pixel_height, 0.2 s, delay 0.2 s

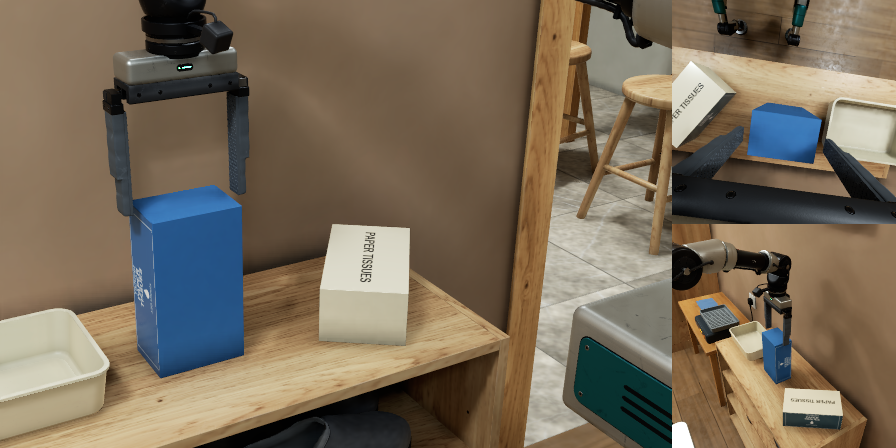R -166 445 1092, 2 100 -3, -86 0 -52, 128. Camera 658, 1 40 92, 100 -2 0

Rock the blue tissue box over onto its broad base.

R183236155500500500500
